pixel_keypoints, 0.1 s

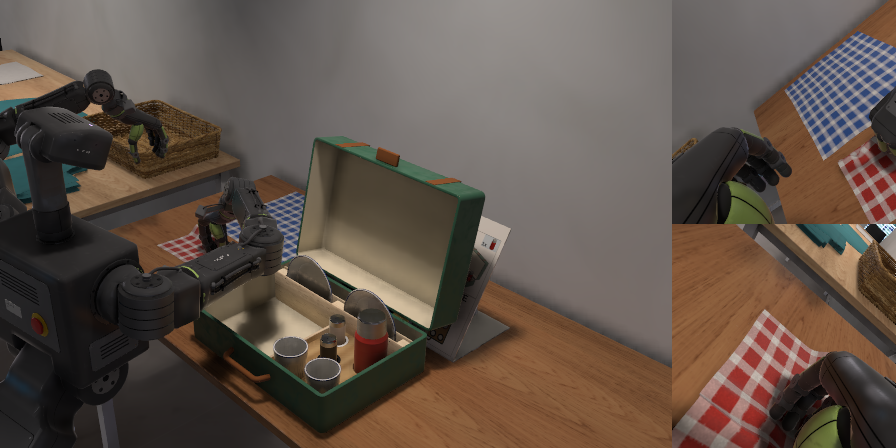R -315 67 2055, -2 89 46, -70 -34 63, 25, tips 15 16 124, 21 58 126, 4 55 125, -12 49 122, -28 51 109. L -469 -172 2014, -2 89 46, -74 30 -61, 50, tips 15 -14 125, 21 -79 125, 4 -79 125, -13 -80 122, -28 -82 109. Base. Camera 1021, 1 -89 -46

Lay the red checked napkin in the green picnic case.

R374478501382544502373536499t500500500i500494500m500495500r500498500l500498500 L309329500302401501325393499t500499500m500500500r500500500l500500500 B500500500
